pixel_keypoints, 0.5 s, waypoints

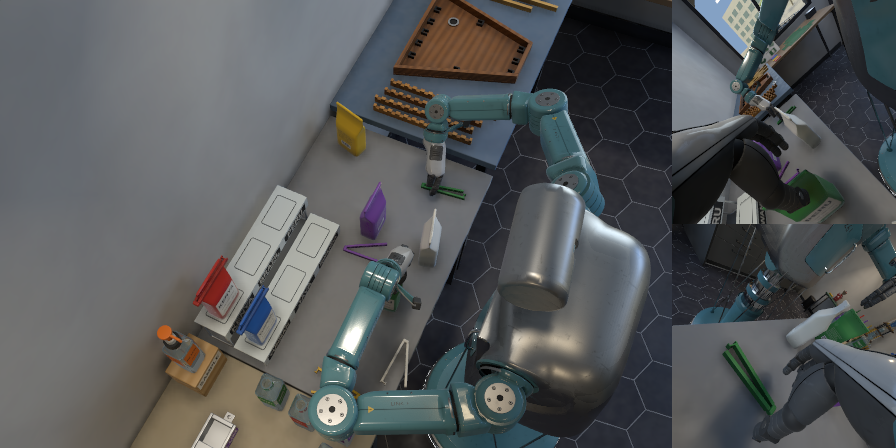R 276 -127 1832, -3 44 90, -9 89 -44, 53, tips 16 -2 125, 15 89 125, 6 43 75. L 153 124 1529, 6 45 89, -38 83 -40, 62, tips 15 -8 124, 21 -85 126, 4 -85 126. Base. Camera 1641, -6 -45 -89

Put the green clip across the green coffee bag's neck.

R609399497598421495606447498t500506500i500490500m500500500 L564545500556600499568552501t500500500i500501500m500501500
